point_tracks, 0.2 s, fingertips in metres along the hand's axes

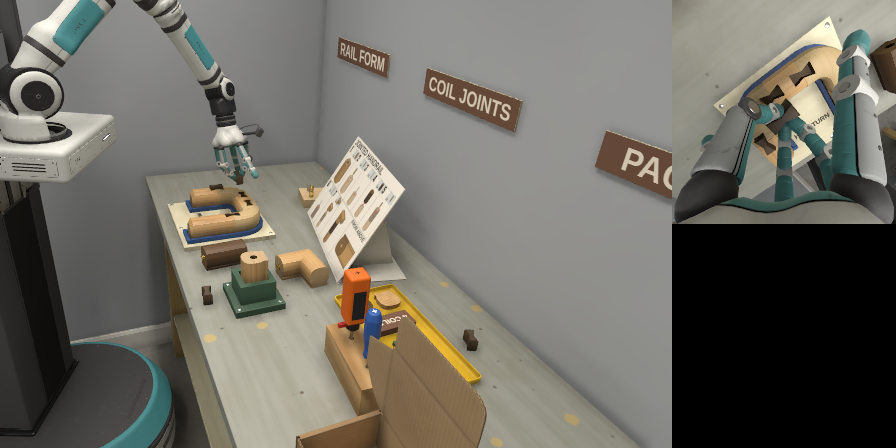R -306 -153 1580, 14 95 27, -88 25 -40, 9, tips 0 -14 145, 95 -30 143, 6 11 146, -6 10 146, -100 -33 140. Base. Camera 1520, 7 -89 -45
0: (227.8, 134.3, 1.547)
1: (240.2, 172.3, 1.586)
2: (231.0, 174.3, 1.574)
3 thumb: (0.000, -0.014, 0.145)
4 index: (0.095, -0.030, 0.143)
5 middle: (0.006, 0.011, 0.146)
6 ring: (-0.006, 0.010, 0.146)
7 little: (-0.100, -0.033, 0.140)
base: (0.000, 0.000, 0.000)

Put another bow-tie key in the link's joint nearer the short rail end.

0: (227.5, 138.8, 1.554)
1: (238.6, 176.8, 1.591)
2: (232.4, 178.2, 1.583)
3 thumb: (0.000, 0.000, 0.137)
4 index: (0.099, -0.032, 0.141)
5 middle: (0.003, -0.003, 0.138)
6 ring: (-0.002, -0.001, 0.139)
